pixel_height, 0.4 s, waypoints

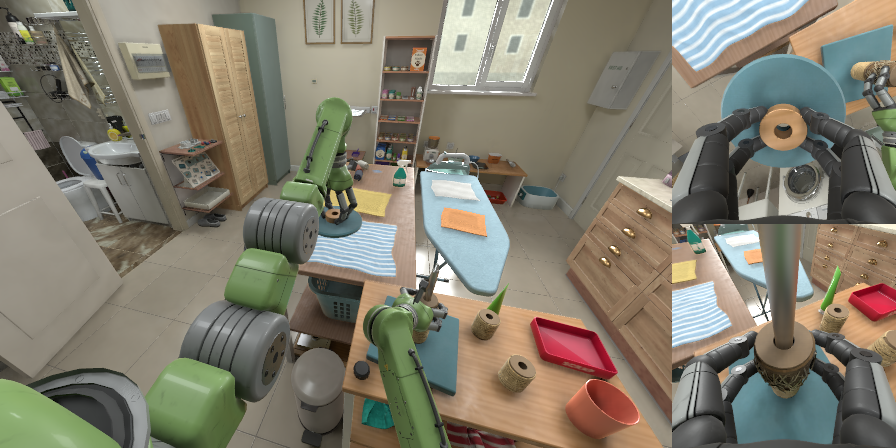R 246 572 450, 58 52 63, 73 0 -68, 54, tips 19 -34 146, 18 36 146, -18 36 146, -18 -35 146. L -3 370 600, 1 100 0, 75 -1 -66, 33, tips 18 24 146, 18 -26 146, -18 -25 146, -18 24 146. Camera 749, 0 56 83, 100 0 0

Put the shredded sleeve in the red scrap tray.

R436261337499500501486t500514497i500479495m500478495r500520496 L334213379500500500485t499468484i502545475m502544477r502457477
